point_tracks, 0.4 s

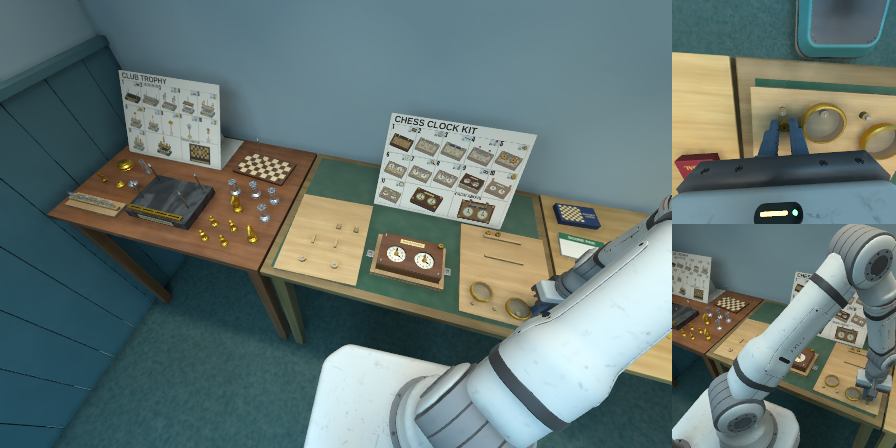R 539 228 762, 0 62 79, -99 -10 8, 14. Base. Camera 764, 0 -61 -79
0: (568.2, 289.7, 0.667)
1: (546.2, 310.3, 0.760)
2: (532.7, 308.7, 0.763)
base: (0.000, 0.000, 0.000)

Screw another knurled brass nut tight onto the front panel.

0: (575.0, 280.4, 0.636)
1: (550.2, 302.5, 0.730)
2: (538.1, 301.6, 0.732)
